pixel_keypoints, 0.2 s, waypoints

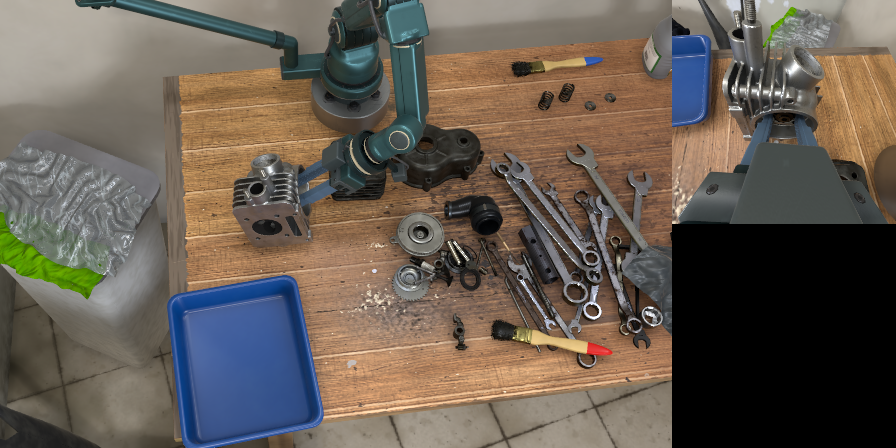R -62 -54 1278, -70 34 63, 3 -87 50, 32. Camera 1165, 3 -50 -87

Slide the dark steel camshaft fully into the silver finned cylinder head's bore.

R513408500461470500463431500
